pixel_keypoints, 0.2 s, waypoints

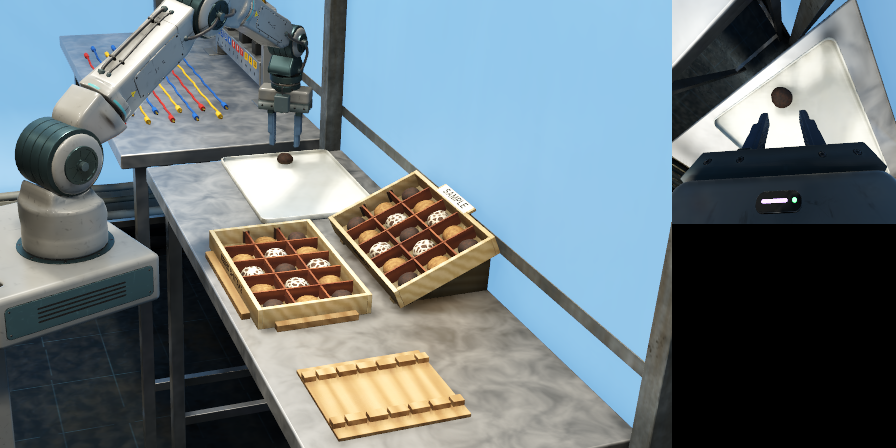R -113 -185 2311, -4 91 41, 98 11 -14, 43. Base. Camera 1706, 4 -91 -41

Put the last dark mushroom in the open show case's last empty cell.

R450297508435372508463376508 B500500500
